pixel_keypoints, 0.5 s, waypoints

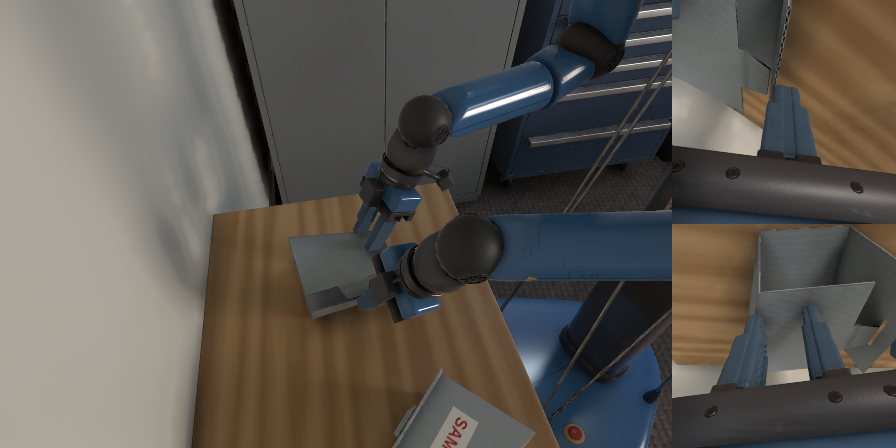R 55 19 751, -32 74 60, 43 67 -60, 33. L 50 118 666, -45 41 79, 30 91 -29, 0. Base. Camera 673, -8 -66 -74

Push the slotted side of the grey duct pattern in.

R557435504523501506538535502 L575571505532619504526597505 B500500500
